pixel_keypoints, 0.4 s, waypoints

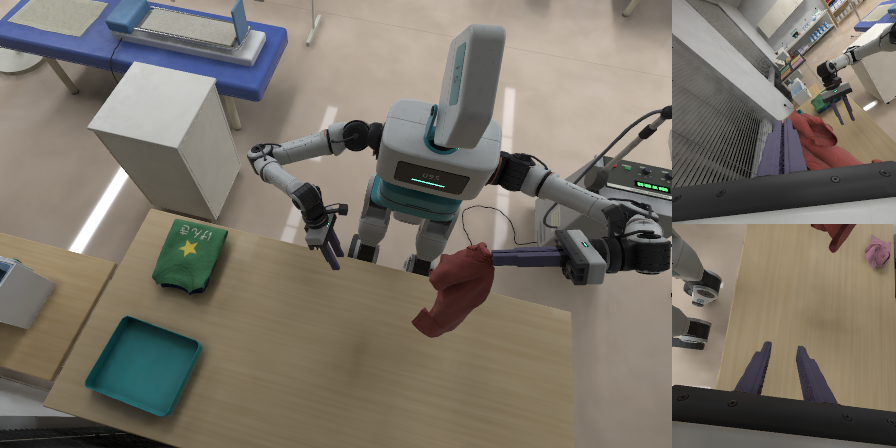R 4 110 1179, 32 70 63, -26 71 -66, 40. L 325 68 769, -97 5 24, 19 -45 87, 3. Base. Camera 2100, 2 -46 -89

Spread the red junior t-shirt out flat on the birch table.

L726546500659545496661552503
